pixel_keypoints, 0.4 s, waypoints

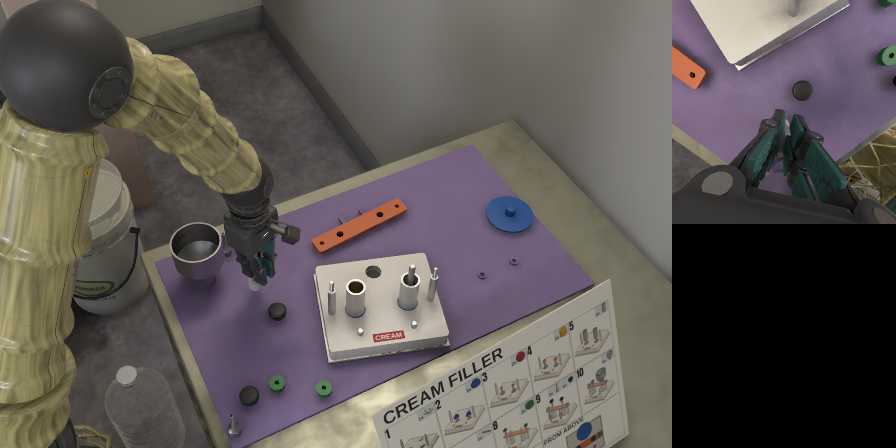R -140 80 1275, 0 64 77, -58 63 -52, 10. Base. Camera 1132, 0 -64 -77

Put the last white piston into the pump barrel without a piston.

R483457407486524414482537415
